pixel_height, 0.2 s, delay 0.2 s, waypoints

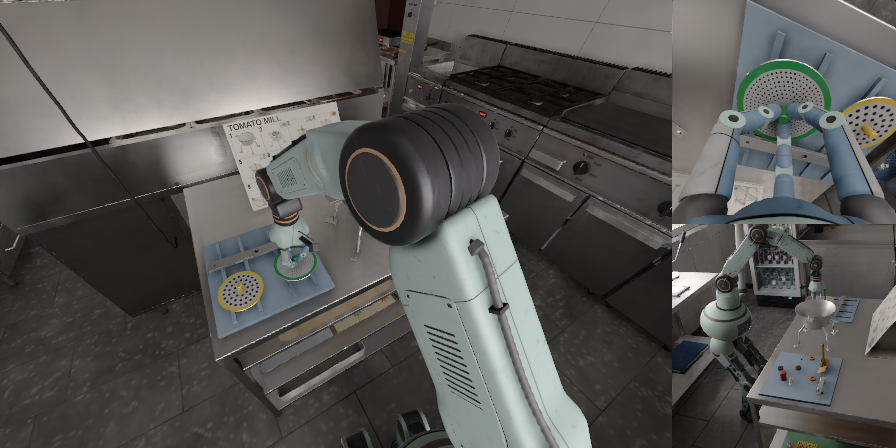R -112 559 420, 1 100 -1, -96 0 -29, 8, tips 0 -12 146, 10 6 146, -10 6 147. Base. Camera 632, 0 71 70, 100 0 0

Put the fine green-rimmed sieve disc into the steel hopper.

R297241153501500501504t500520489i476487482m526484480
